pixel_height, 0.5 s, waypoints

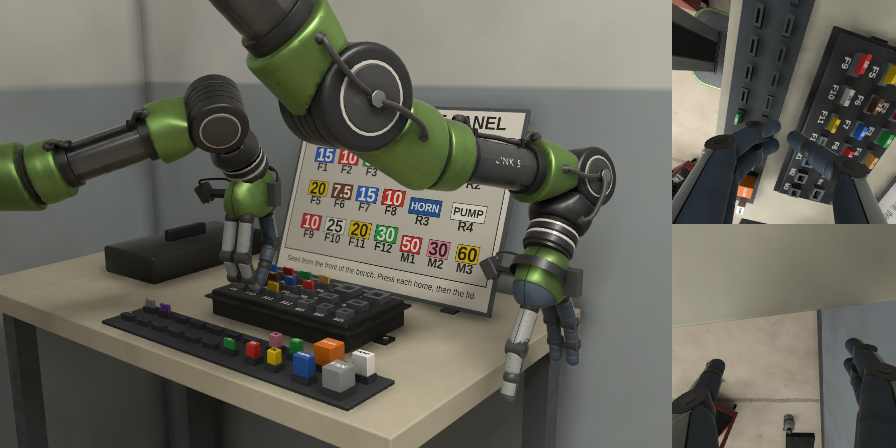R 239 371 844, 0 100 0, 66 0 75, 126, tips 0 -75 146, 12 74 147, -12 74 147. L -114 290 976, 0 100 -3, 47 3 88, 7, tips 0 12 145, 12 -12 146, -12 -12 146. Base. Camera 376, 0 22 98, 100 1 0

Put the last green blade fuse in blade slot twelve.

R537369005 L232309063492454502501t500500500i500501500m500500500 B500500500
